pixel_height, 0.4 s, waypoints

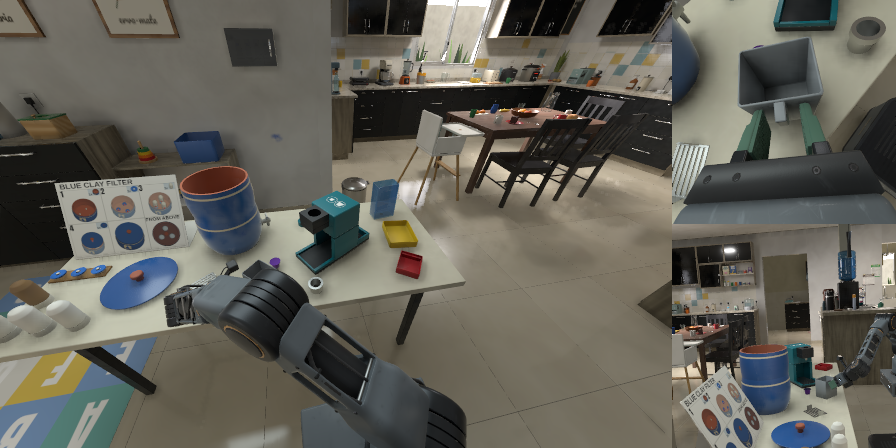R -280 589 428, 43 57 70, 85 0 -52, 38. Base. Camera 666, 0 62 79, 100 0 0

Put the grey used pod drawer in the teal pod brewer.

R245287077500500500462
